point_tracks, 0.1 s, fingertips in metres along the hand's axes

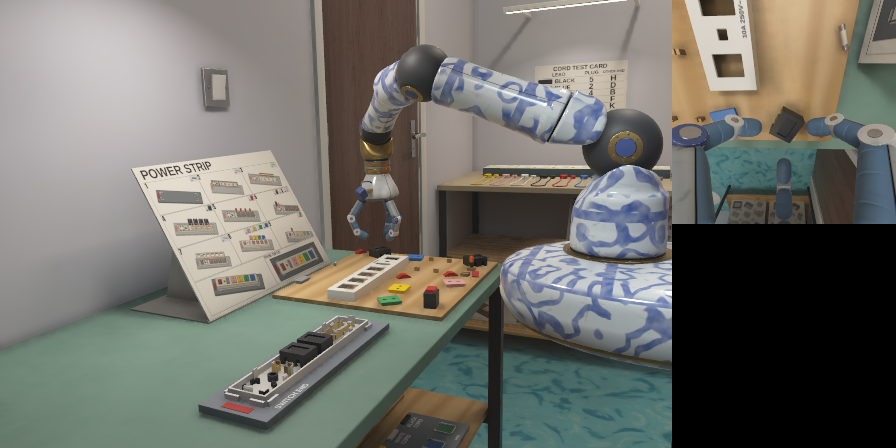R 104 30 1388, 5 98 18, -53 -12 84, 55, tips 0 -35 136, 31 18 137, -31 18 137. Base. Camera 348, -4 -98 -19
0: (377.2, 184.6, 1.366)
1: (389.0, 238.0, 1.356)
2: (370.1, 233.4, 1.419)
3 thumb: (0.000, -0.035, 0.136)
4 index: (0.031, 0.018, 0.137)
5 middle: (-0.031, 0.018, 0.137)
base: (0.000, 0.000, 0.000)

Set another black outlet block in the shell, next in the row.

0: (377.5, 190.6, 1.370)
1: (389.0, 243.9, 1.362)
2: (370.1, 238.8, 1.424)
4 index: (0.030, 0.018, 0.137)
